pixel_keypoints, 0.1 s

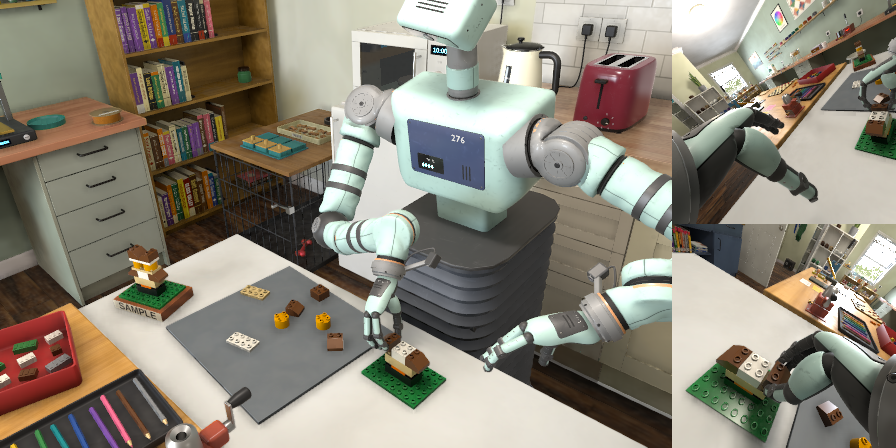R 100 214 984, 26 93 24, -72 36 -59, 27, tips 13 17 105, 18 57 106, 3 57 106. L 256 192 751, -31 72 62, 93 10 35, 81, tips 13 10 103, 18 -89 104, 3 -90 105. Base. Camera 739, -5 -88 -48

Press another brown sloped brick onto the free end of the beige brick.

R536583500557664496546677505t501509498i500494499m500496499 L727622500t500500500i500500500m500500500 B500500500
